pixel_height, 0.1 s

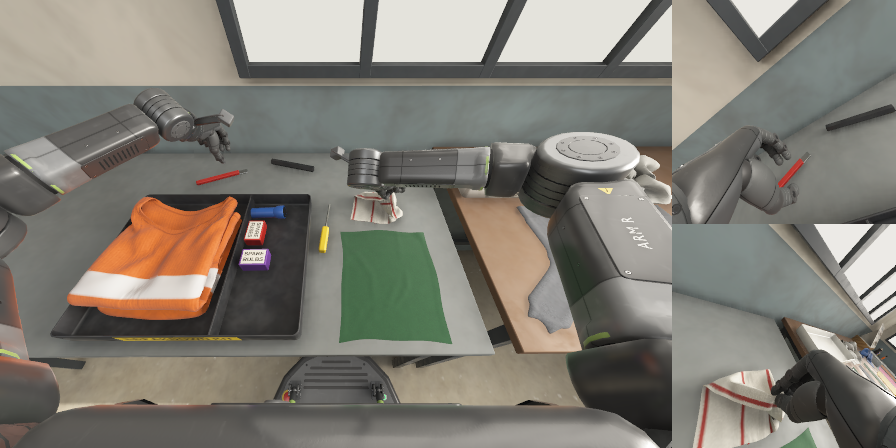R 142 467 460, 12 99 12, 69 -16 70, 0, tips 15 42 124, 26 50 126, 5 42 122, -10 43 56, -22 42 51. L -326 397 554, -1 99 14, 13 14 -98, 34, tips 15 -22 124, 24 -71 125, 6 -71 125, -10 -41 66, -22 -39 59. Base. Head 0 50. Camera 560, 0 80 60, 100 0 0

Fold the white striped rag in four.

R389189100501485499501t505532483i492481491m499489493r500500500l501499501 L234154166500512500501t500501500i500499500m500499500r500500500l500500500 B500500500
